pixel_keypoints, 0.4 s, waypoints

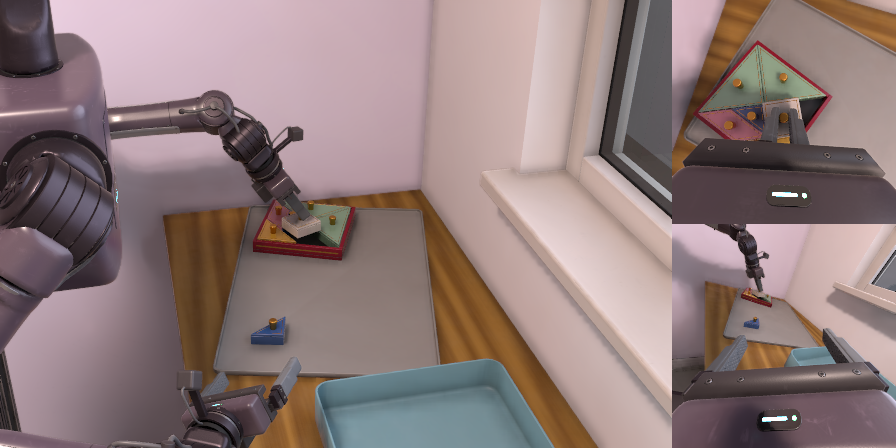R -111 211 1259, 30 -40 86, 87 -25 -42, 110. L -71 -26 1821, 49 63 60, 40 46 -80, 13. Base. Camera 959, 1 -87 -49

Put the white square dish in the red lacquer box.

R385800500382736500460711500 L433425501466487505462481499 B500500500
